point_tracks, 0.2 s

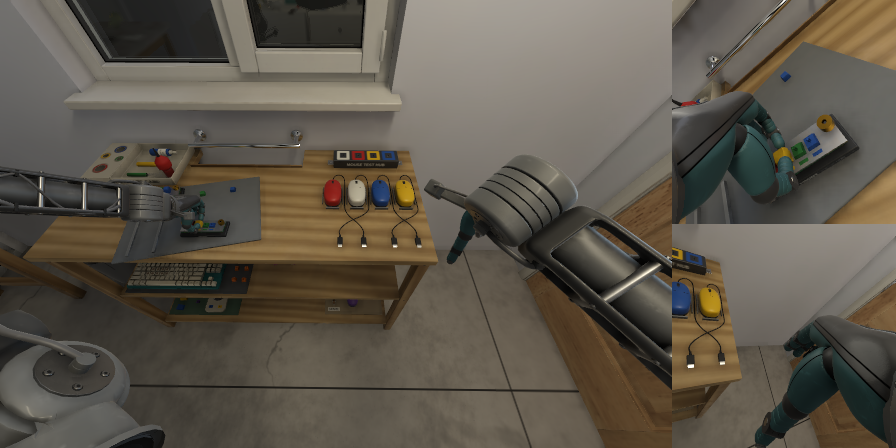R 244 24 472, 0 61 80, 65 -60 46, 96, tips 15 -12 123, 21 106 124, 4 106 125, -13 107 122. L -403 1 744, -7 63 77, 1 77 -63, 6, tips 18 -32 106, 18 -59 107, 6 -45 63, -10 -43 56. Camera 626, 0 -61 -79
0: (498.3, 190.4, 0.377)
1: (451.5, 256.2, 0.445)
2: (477.4, 217.5, 0.499)
3: (0.015, -0.012, 0.123)
4: (0.021, 0.106, 0.124)
5: (0.004, 0.106, 0.125)
6: (-0.013, 0.107, 0.122)
10: (182.5, 194.1, 0.651)
11: (197.3, 226.7, 0.736)
12: (200.2, 220.0, 0.752)
13: (0.018, -0.032, 0.106)
14: (0.018, -0.059, 0.107)
15: (0.006, -0.045, 0.063)
16: (-0.010, -0.043, 0.056)

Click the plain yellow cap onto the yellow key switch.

0: (498.8, 190.7, 0.376)
1: (452.0, 256.6, 0.445)
2: (477.8, 217.8, 0.498)
10: (183.6, 196.4, 0.656)
11: (198.4, 228.1, 0.742)
12: (200.6, 222.9, 0.754)
13: (0.018, -0.039, 0.103)
14: (0.020, -0.051, 0.104)
